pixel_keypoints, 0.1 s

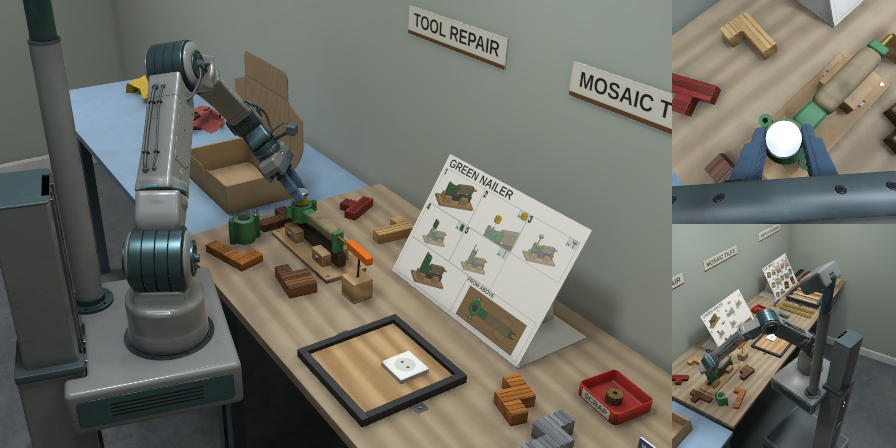R -86 -76 1927, 58 76 30, -16 46 -87, 34. Base. Camera 980, 0 -88 -48

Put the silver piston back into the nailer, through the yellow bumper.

R434399502465451500461463505 B500500500
